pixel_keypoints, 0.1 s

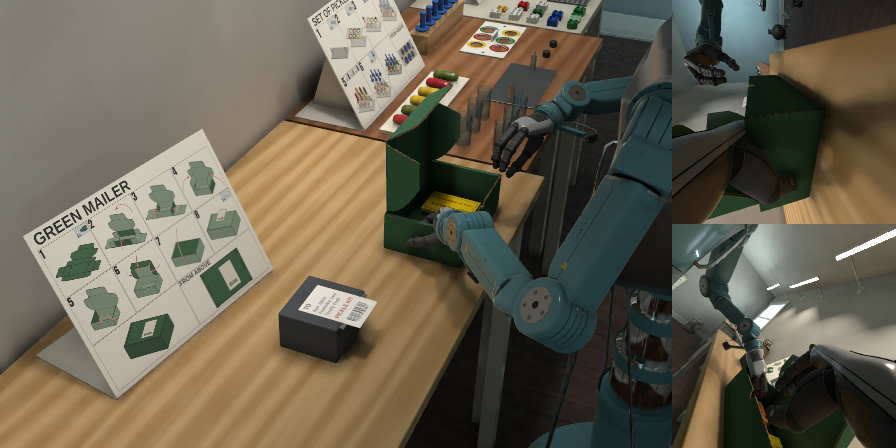R 343 -113 1858, -51 86 5, -57 -29 -77, 24, tips 15 27 124, 21 66 126, 4 67 125. L 157 30 1803, -66 33 67, -43 57 -70, 5, tips 13 -35 123, 23 -54 125, 5 -56 124. Base. Camera 1912, 0 -83 -55

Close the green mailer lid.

R699338500672420498664410501t500504500i500497499m500496500 L624489499576527497582513500t500500500i500500500m500498500
